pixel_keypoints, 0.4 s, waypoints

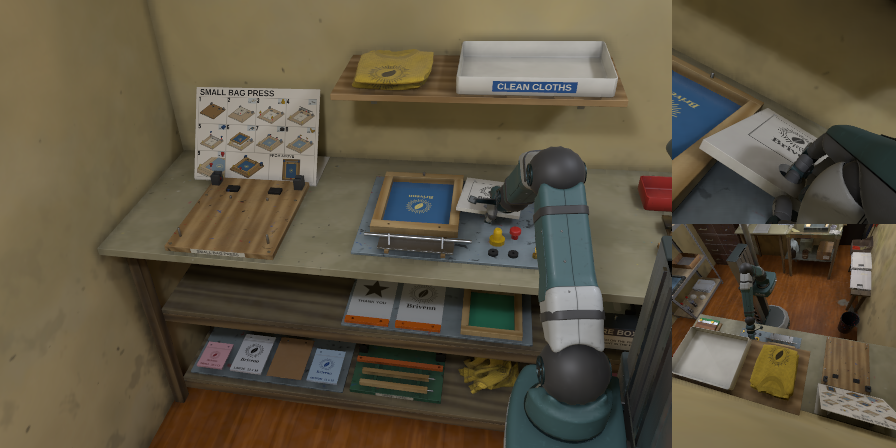R 418 -20 1678, -13 63 76, 32 -70 64, 1, tips 18 37 104, 18 63 108, 6 44 69. Base. Camera 1004, -7 -82 -57

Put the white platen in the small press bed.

R667418465651463473652457470t503520489i506473478m500500495 B500500500
